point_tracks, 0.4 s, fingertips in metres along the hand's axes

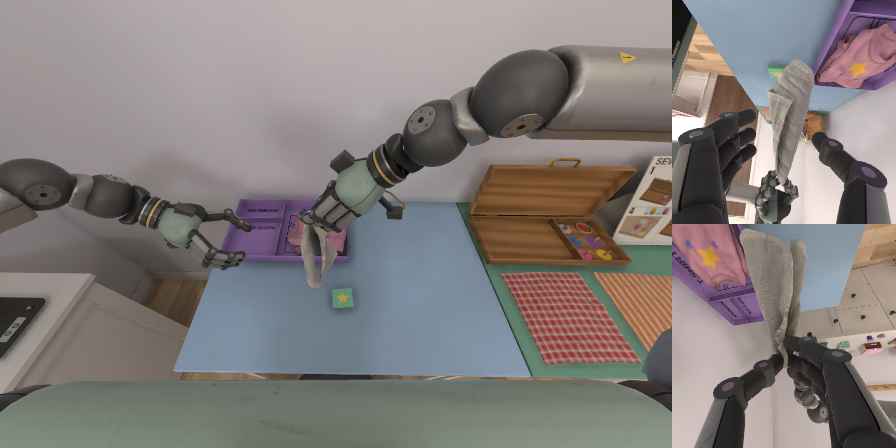R -35 -24 426, -67 37 64, -15 78 -61, 1, tips 0 -9 144, 23 8 147, 0 10 145, -23 21 147. L -215 40 500, 81 38 44, 2 -78 63, 64, tips 0 42 145, 23 -40 147, 0 -40 146, -23 -40 147. Base. Head 0 52. Camera 1452, 0 -62 -79
0: (364.5, 179.2, 0.349)
1: (317.7, 206.5, 0.432)
2: (315.5, 214.6, 0.419)
3 thumb: (0.000, -0.009, 0.144)
4 index: (0.023, 0.008, 0.147)
5 middle: (0.000, 0.010, 0.145)
6 ring: (-0.023, 0.021, 0.147)
10: (178.4, 220.3, 0.447)
11: (243.9, 226.3, 0.526)
12: (232.8, 257.6, 0.473)
13 thumb: (0.000, 0.042, 0.145)
14 index: (0.023, -0.040, 0.147)
15 middle: (0.000, -0.040, 0.146)
16 ring: (-0.023, -0.040, 0.147)
base: (0.000, 0.000, 0.000)
head: (-0.002, 0.901)

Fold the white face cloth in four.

0: (363.8, 167.2, 0.337)
1: (319.0, 202.1, 0.421)
2: (317.3, 210.0, 0.409)
3 thumb: (0.000, -0.003, 0.142)
4 index: (0.023, 0.009, 0.147)
5 middle: (0.000, -0.001, 0.140)
6 ring: (-0.023, 0.022, 0.147)
10: (188.2, 237.4, 0.492)
11: (248.9, 236.9, 0.561)
12: (239.5, 267.4, 0.509)
15 middle: (0.000, -0.041, 0.146)
16 ring: (-0.023, -0.040, 0.146)
base: (0.000, 0.000, 0.001)
